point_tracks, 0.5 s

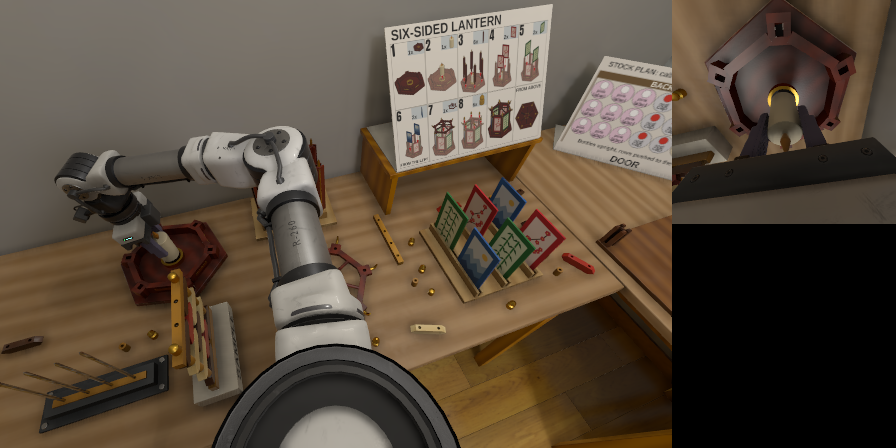R -401 47 719, 13 57 81, -30 -76 58, 39. Base. Head 0 52. Camera 680, 0 -62 -79
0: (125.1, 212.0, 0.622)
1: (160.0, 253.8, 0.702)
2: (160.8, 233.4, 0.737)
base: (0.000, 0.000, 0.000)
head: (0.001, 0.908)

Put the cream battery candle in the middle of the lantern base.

0: (128.9, 216.8, 0.634)
1: (162.8, 255.6, 0.717)
2: (163.4, 238.7, 0.745)
head: (0.000, 0.906)
